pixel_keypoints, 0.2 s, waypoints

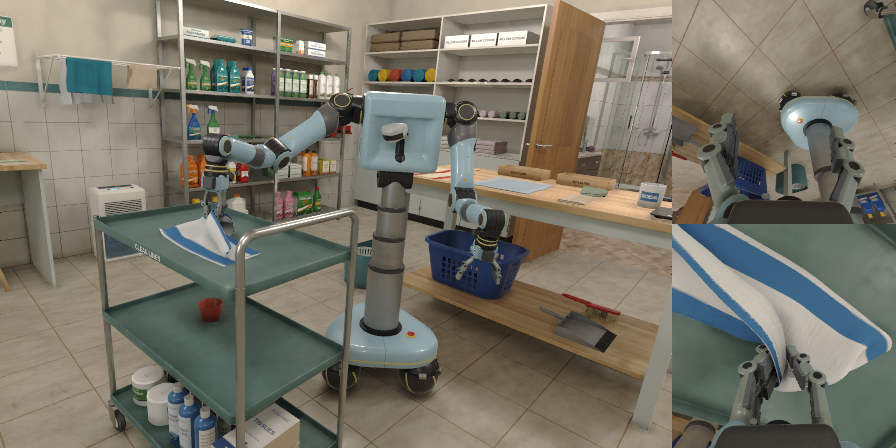R -377 -9 1310, -11 98 18, -97 -14 17, 4. L 475 188 1445, -6 88 48, -100 -5 -2, 104. Camera 1233, 6 -96 -27

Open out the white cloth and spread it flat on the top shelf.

R380415513378474510373472506 L646537501620580500657583500
